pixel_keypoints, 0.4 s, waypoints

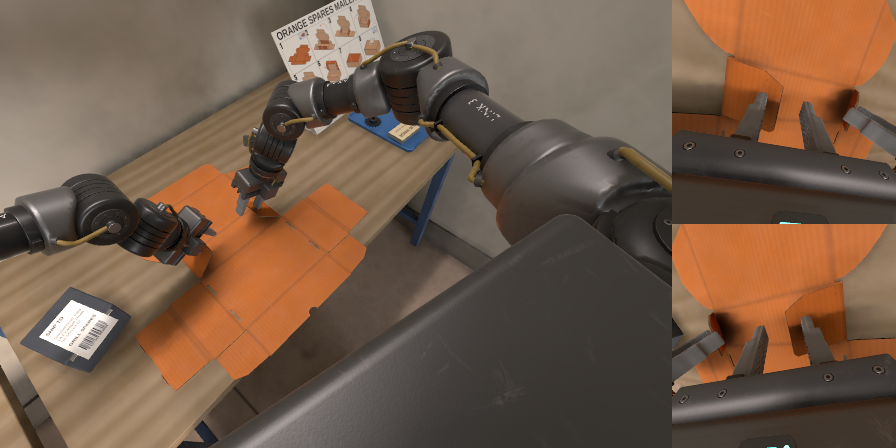R -209 -42 784, -43 59 68, 62 -35 70, 40. L -297 37 728, 4 15 99, 62 -78 9, 40. Base. Camera 685, 0 -57 -82

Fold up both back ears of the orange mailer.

R449383464422447469449430485 L306531375354522402324568387 B500500500
